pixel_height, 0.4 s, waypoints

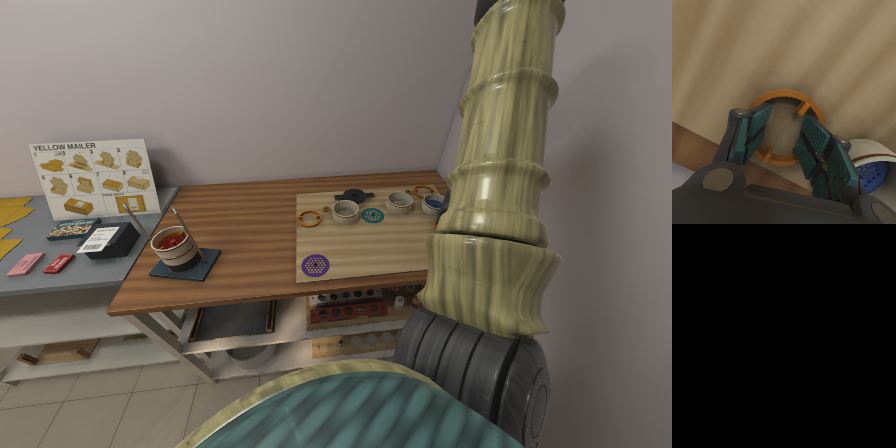R 429 644 681, 0 100 0, -39 0 92, 53. Base. Head -44 43. Camera 677, 0 68 73, 100 0 0

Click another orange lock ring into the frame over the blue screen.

R447224027500500500501 B500500500
